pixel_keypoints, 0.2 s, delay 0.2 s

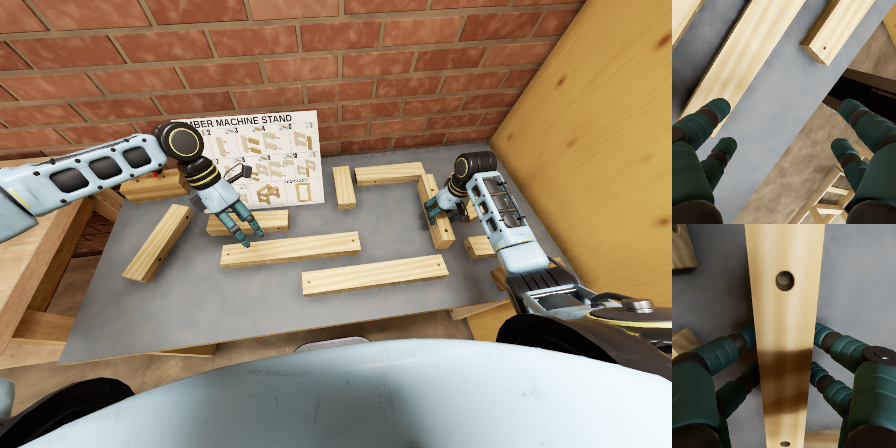R 329 -23 741, 0 52 86, -100 4 -3, 30, tips 19 -23 130, 19 24 130, -19 24 130, -19 -23 130. L -221 12 556, 27 72 64, 66 35 -67, 84, tips 19 50 131, 19 -50 131, -19 -49 131, -19 50 131. Base. Camera 1449, 0 -51 -86

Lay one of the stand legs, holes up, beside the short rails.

R617456510606489510595490510t500534482i500449462m500449462r500549464 L376445500417519495398494504t500500500i500500500m500500500r500500500
